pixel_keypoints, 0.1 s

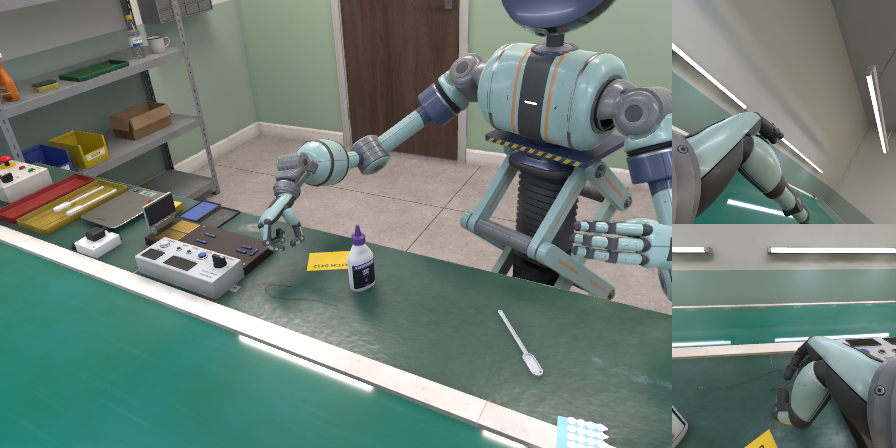R -109 63 1268, 36 93 -3, -80 29 -53, 7, tips 18 30 105, 18 61 107, 6 43 73, -10 40 66. L 367 6 815, -88 -14 46, 47 -6 88, 96, tips 15 12 123, 21 -106 124, 4 -106 125, -13 -107 122. Camera 1488, -10 -86 -50

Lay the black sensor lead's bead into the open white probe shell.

R428469481455536495444545491t500499501i499504501m500500501r500501501 L839524500748501500743509500
